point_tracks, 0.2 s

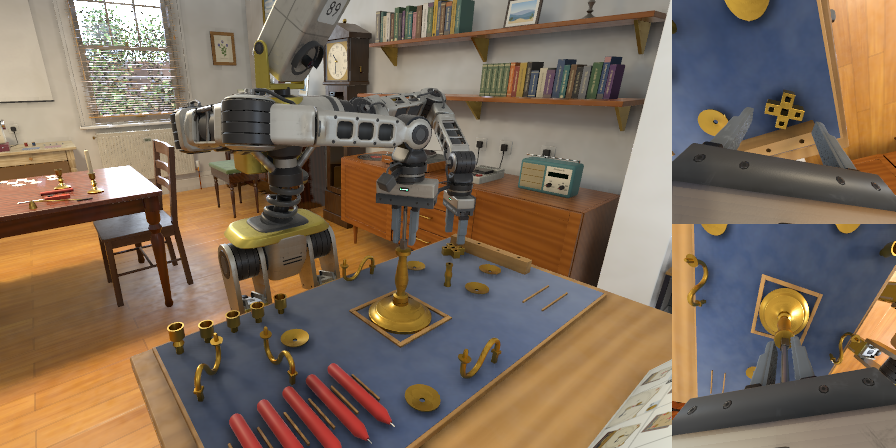R 138 27 780, 1 94 35, -92 -13 37, 21. L 344 29 1117, 1 94 34, -8 -34 94, 83. Base. Camera 1316, -1 -94 -35
0: (406.5, 178.5, 0.738)
1: (413.3, 237.8, 0.773)
2: (393.5, 235.0, 0.788)
10: (457.8, 192.9, 1.076)
11: (447.4, 226.6, 1.165)
12: (460.4, 239.6, 1.069)
base: (0.000, 0.000, 0.000)

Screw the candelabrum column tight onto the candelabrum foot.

0: (406.6, 178.5, 0.738)
1: (413.1, 236.0, 0.782)
2: (393.4, 236.8, 0.779)
